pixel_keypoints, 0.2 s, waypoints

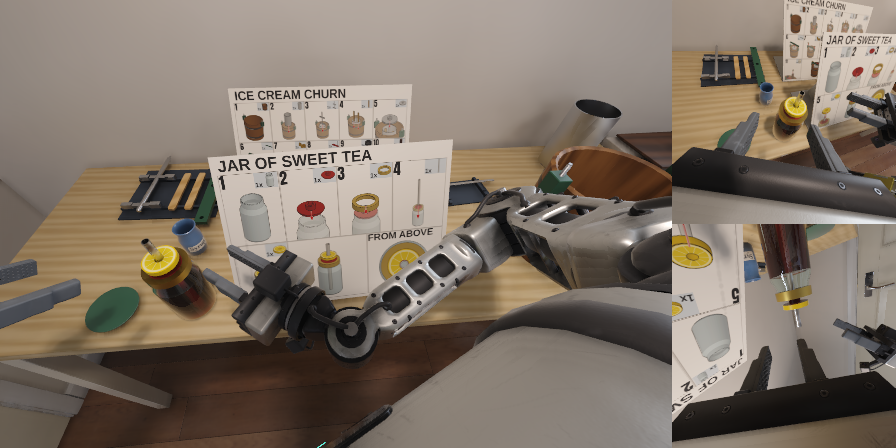R -162 59 401, -87 -38 32, -50 66 -57, 36. L -352 67 332, 29 -20 93, 93 27 -23, 67. Base. Head -29 49. Camera 536, 0 -65 -76

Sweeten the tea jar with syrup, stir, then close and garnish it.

done
